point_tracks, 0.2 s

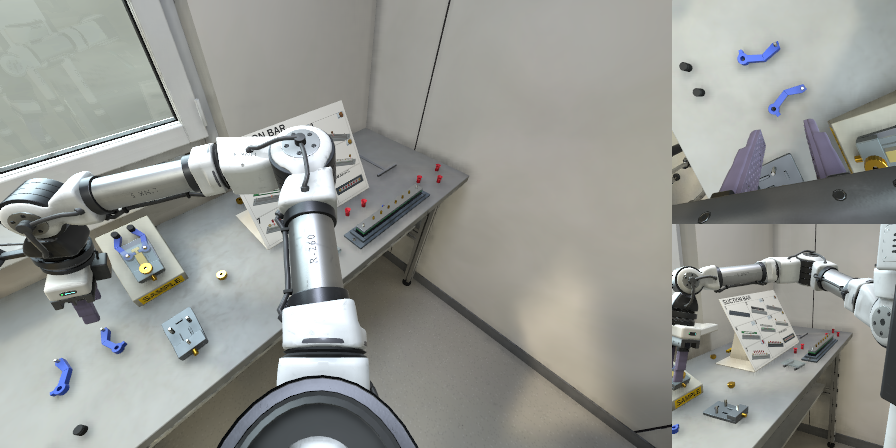R -454 152 497, -24 77 59, -50 -61 61, 41. Base. Head -9 46. Camera 598, 0 -70 -72
0: (68.1, 259.9, 0.426)
1: (89.7, 318.4, 0.478)
2: (91.6, 292.1, 0.515)
base: (0.000, 0.000, 0.000)
head: (-0.159, 0.799)

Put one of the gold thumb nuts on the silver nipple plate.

0: (74.9, 256.0, 0.429)
1: (91.7, 314.1, 0.481)
2: (96.5, 287.1, 0.519)
